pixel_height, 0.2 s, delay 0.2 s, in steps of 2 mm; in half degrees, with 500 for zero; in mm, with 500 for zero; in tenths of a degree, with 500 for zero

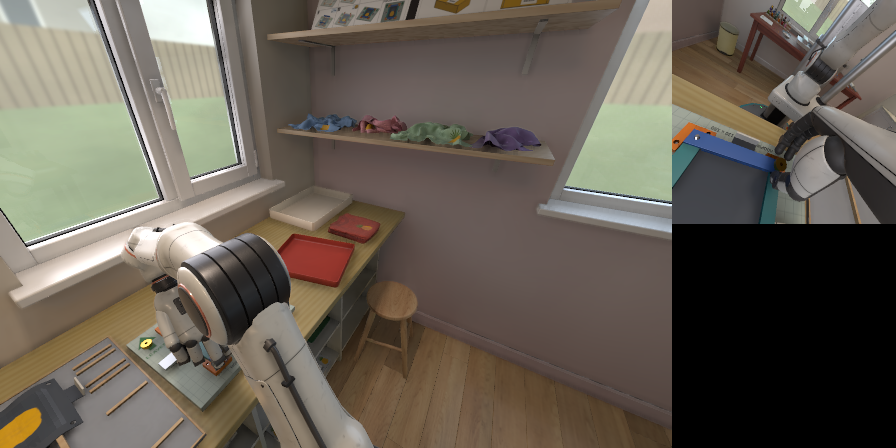R -300 586 407, 1 100 0, 75 -1 -66, 30, tips 21 41 177, 34 92 178, 8 92 178, -14 57 94, -31 56 84. Base. Camera 1452, 0 49 87, 100 0 0

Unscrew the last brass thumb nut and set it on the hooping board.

R213350433499500501490t500505500i500492500m500495500r500500500l500500500 B500500500
